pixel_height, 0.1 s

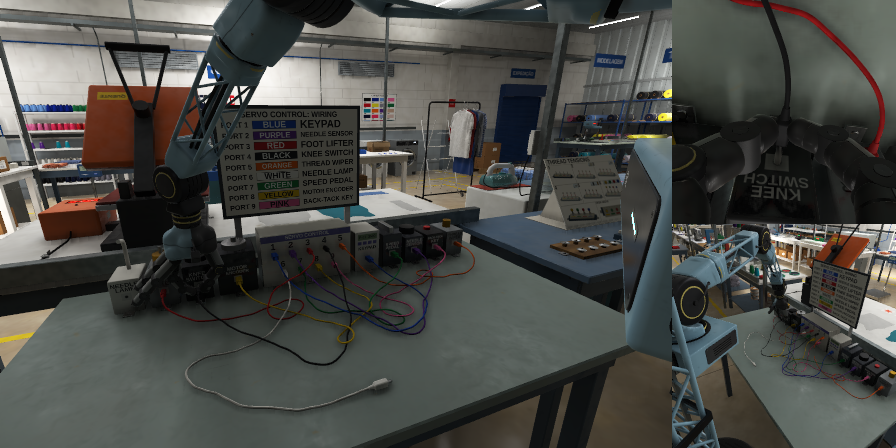R -352 387 728, -7 99 14, -90 -1 -44, 6, tips 0 -16 175, 30 127 155, 0 12 177, -30 125 156. Camera 451, 0 30 95, 100 1 0

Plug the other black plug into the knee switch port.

R197285064501498500494t500526486i500499500m500463479r500501499
